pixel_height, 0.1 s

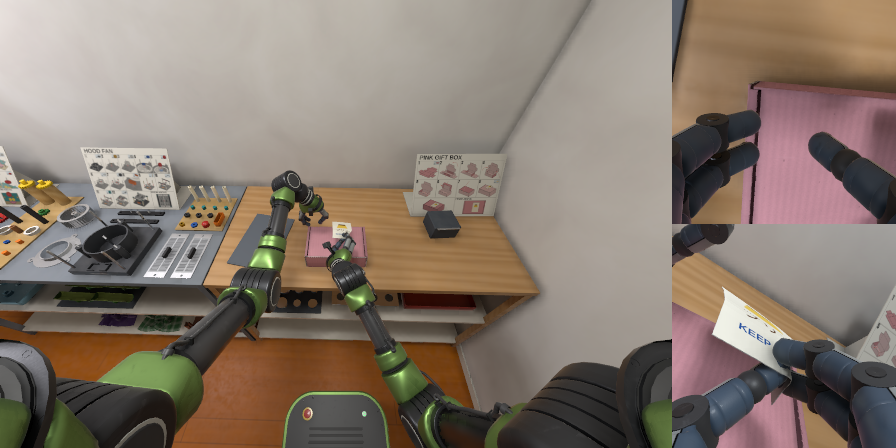R 35 664 524, 21 17 96, 75 -66 -5, 0, tips 0 -5 143, 12 2 144, -12 2 145. L -90 678 623, 1 98 17, 100 0 -1, 30, tips 0 24 145, 12 -23 146, -12 -23 147. Base. Head 0 48. Camera 822, 0 74 67, 100 0 0

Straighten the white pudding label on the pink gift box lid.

R344237158t500513494i500486492m500489494 L313220143500500500501t500501500i500499500m500500500 B500500500 E501500
